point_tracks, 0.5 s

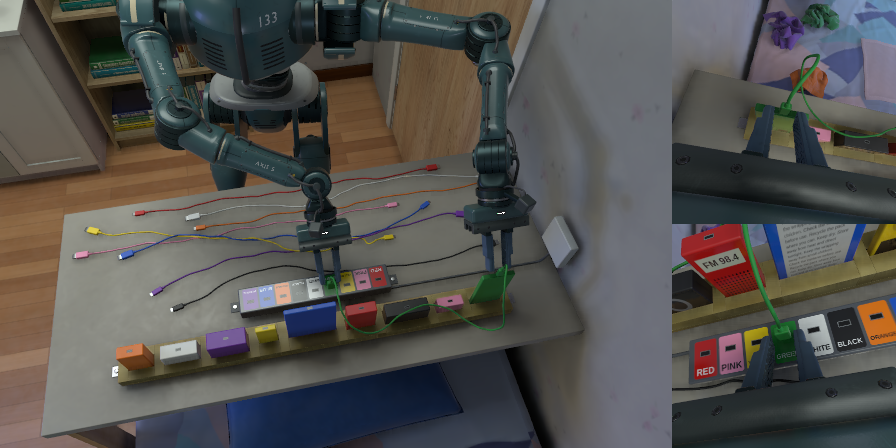R -13 115 1113, 13 96 26, -98 16 -9, 23. L 317 76 1003, 13 96 25, -98 16 -11, 23. Base. Camera 1052, 0 -53 -85
0: (321.1, 223.1, 1.082)
1: (338.7, 274.3, 1.115)
2: (319.1, 277.7, 1.111)
10: (494.2, 202.5, 0.973)
11: (486.7, 263.9, 1.001)
12: (507.7, 260.2, 1.005)
base: (0.000, 0.000, 0.000)

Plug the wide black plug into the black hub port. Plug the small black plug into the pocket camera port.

0: (315.8, 195.0, 1.058)
1: (333.4, 247.2, 1.098)
2: (313.7, 251.1, 1.090)
10: (490.1, 184.8, 0.967)
11: (481.7, 245.8, 1.003)
12: (503.3, 242.5, 1.004)
